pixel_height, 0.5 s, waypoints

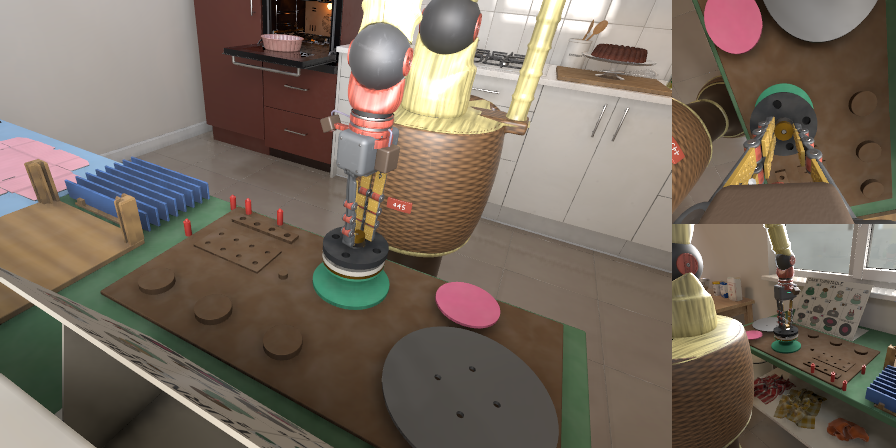R 63 357 556, -1 100 1, -65 0 -76, 28. Camera 483, 4 53 85, 100 -7 0

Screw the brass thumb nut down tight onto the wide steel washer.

R356229127499640499488
